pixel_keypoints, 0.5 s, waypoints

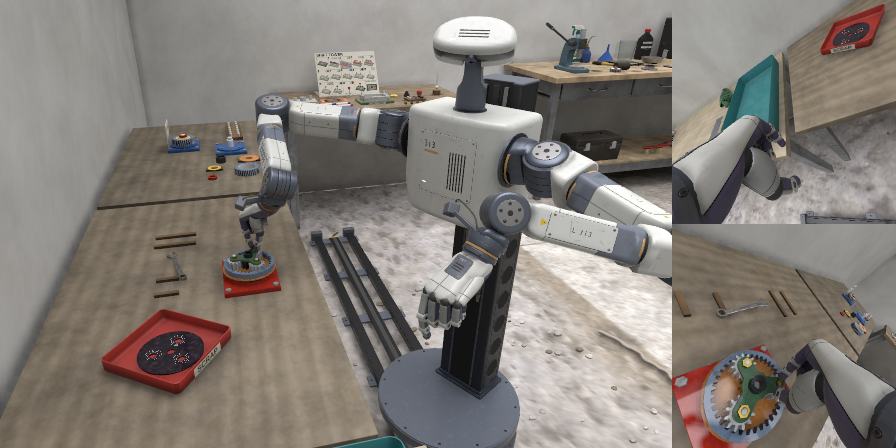R -217 55 1331, 1 91 42, -71 -30 64, 2, tips 15 35 124, 16 58 125, 7 45 63, -10 43 56, -22 42 51. L 183 177 879, 1 90 44, 84 -24 48, 32, tips 15 -14 124, 15 -79 126, 6 -43 74, -9 -40 66, -21 -39 60. Base. Camera 705, -1 -90 -44

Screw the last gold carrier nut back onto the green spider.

R414467499417530501419527499t501509497i501491497r500500500l500500500 L609561500615641501591658498t500501500i500500500m500500500r500500500l500500500 B500500500
